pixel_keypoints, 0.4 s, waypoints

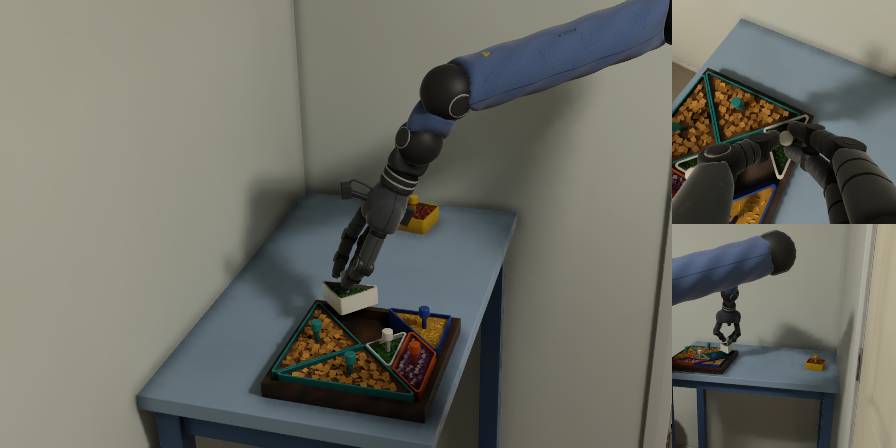R 22 85 1693, -43 83 36, -7 -43 90, 6, tips 0 -16 176, 15 14 178, -15 11 177. Base. Camera 931, -4 -90 -44

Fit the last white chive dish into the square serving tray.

R544490501512580502511571499t500511496i500491497m500493497 B500500500
